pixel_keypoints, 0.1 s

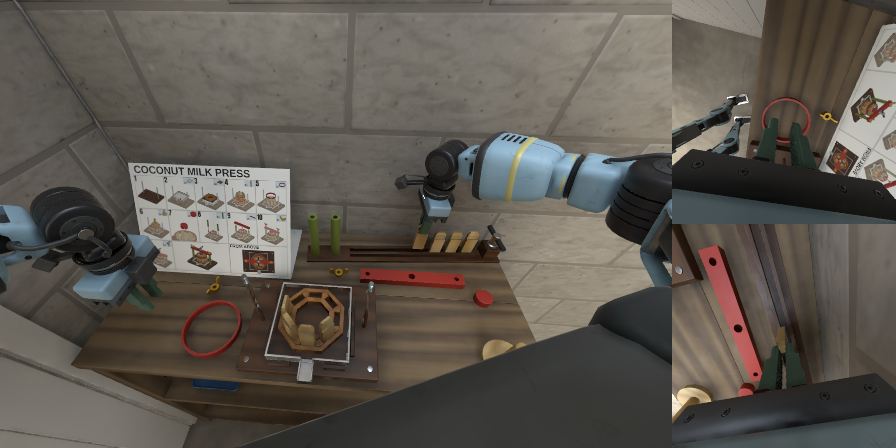R 237 11 693, 0 71 71, 5 -71 71, 7. L -356 142 489, -2 72 70, 8 -69 72, 18. Base. Head -16 45. Camera 618, 0 -71 -71

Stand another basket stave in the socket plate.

R586452458574511467575503458 L278551500
